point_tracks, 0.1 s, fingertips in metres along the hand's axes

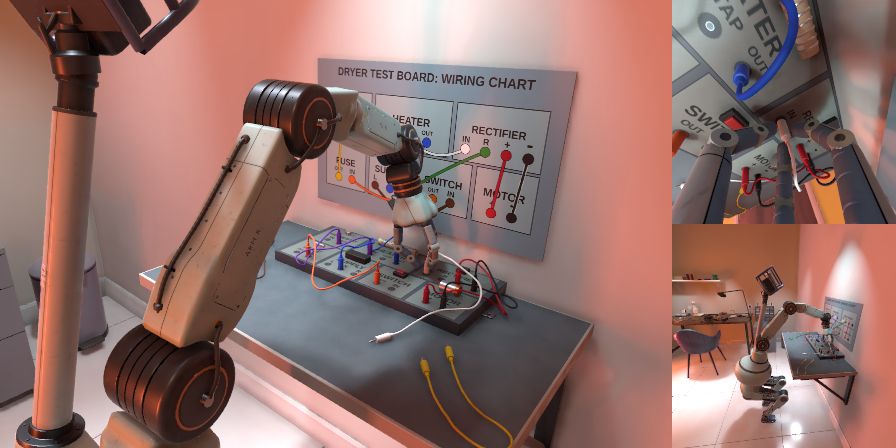R 191 77 1036, 27 93 24, 95 -22 -23, 20, tips 0 -18 146, 16 10 147, -15 9 146. Base. Camera 505, 1 -93 -36
0: (411.5, 206.0, 1.008)
1: (415.6, 261.1, 1.041)
2: (434.4, 257.2, 1.031)
3 thumb: (0.000, -0.018, 0.146)
4 index: (0.016, 0.010, 0.147)
5 middle: (-0.015, 0.009, 0.146)
base: (0.000, 0.000, 0.000)

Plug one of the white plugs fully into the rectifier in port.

0: (421.0, 202.8, 0.997)
1: (416.0, 257.9, 1.036)
2: (435.3, 256.2, 1.031)
5 middle: (-0.016, 0.009, 0.146)
